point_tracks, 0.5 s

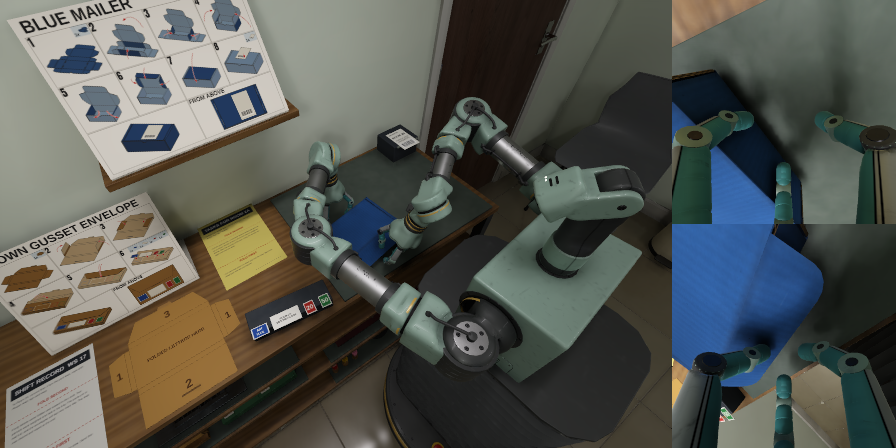R 157 83 960, -31 54 78, 67 71 -23, 36, tips 0 -25 146, 23 13 147, -23 13 147. L -9 -30 1071, 10 66 74, -68 -50 53, 74, tips 0 45 146, 39 -22 146, -39 -23 146. Base. Camera 862, -6 -63 -77
0: (407.1, 229.6, 0.867)
1: (380.9, 243.9, 0.967)
2: (394.1, 257.6, 0.954)
3: (0.000, -0.025, 0.146)
4: (0.023, 0.013, 0.147)
5: (-0.023, 0.013, 0.147)
10: (328.2, 187.2, 0.981)
11: (323.1, 207.3, 1.096)
12: (342.2, 221.0, 1.045)
13: (0.000, 0.045, 0.146)
14: (0.039, -0.022, 0.146)
15: (-0.039, -0.023, 0.146)
base: (0.000, 0.000, 0.000)

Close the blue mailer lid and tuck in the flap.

0: (402.8, 230.8, 0.885)
1: (376.3, 243.0, 0.986)
2: (390.0, 257.7, 0.974)
3: (0.000, -0.030, 0.148)
5: (-0.023, 0.014, 0.147)
10: (328.0, 187.2, 0.982)
11: (322.9, 207.2, 1.097)
12: (342.1, 221.0, 1.046)
13: (0.000, 0.046, 0.146)
